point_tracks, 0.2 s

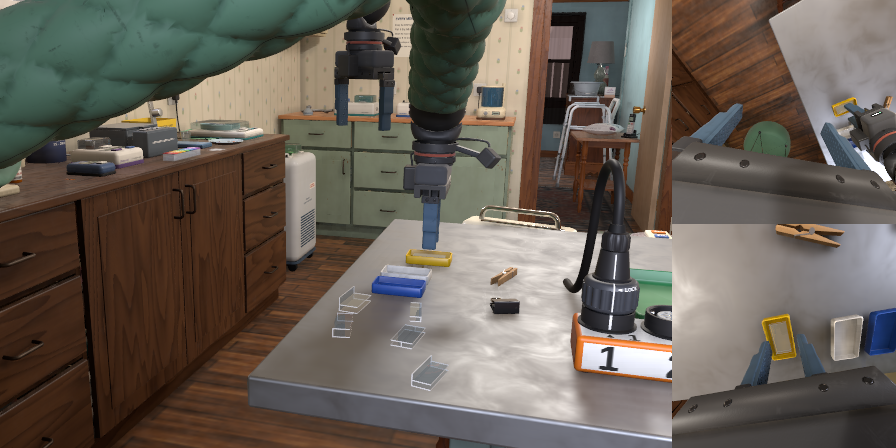R 149 22 1038, -1 97 23, -23 22 -95, 36. L 47 -182 1170, -1 97 23, 59 19 -78, 110. Camera 300, 1 -97 -23
0: (433.4, 161.1, 1.010)
1: (431.4, 232.8, 1.064)
2: (428.0, 241.4, 1.011)
10: (363.0, 50.3, 1.142)
11: (385.4, 122.9, 1.119)
12: (339.6, 117.8, 1.221)

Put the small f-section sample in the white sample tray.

0: (434.0, 146.2, 0.975)
1: (429.6, 221.0, 1.030)
2: (430.7, 229.5, 0.975)
10: (362.6, 49.9, 1.142)
11: (385.1, 122.5, 1.119)
12: (339.3, 117.4, 1.220)
